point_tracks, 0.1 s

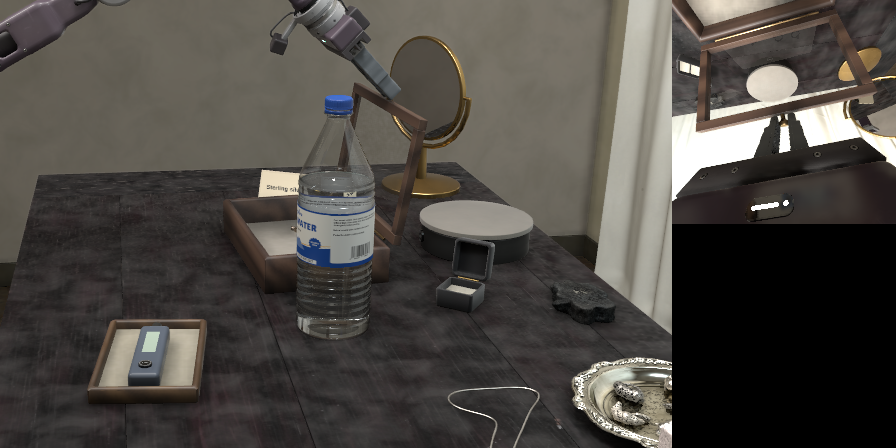R 82 -215 1574, 64 63 44, -31 -31 90, 16. Camera 563, 3 -95 -32
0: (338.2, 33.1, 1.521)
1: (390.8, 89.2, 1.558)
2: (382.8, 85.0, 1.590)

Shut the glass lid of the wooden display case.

0: (332.4, 30.2, 1.517)
1: (382.1, 87.2, 1.561)
2: (377.6, 84.8, 1.579)
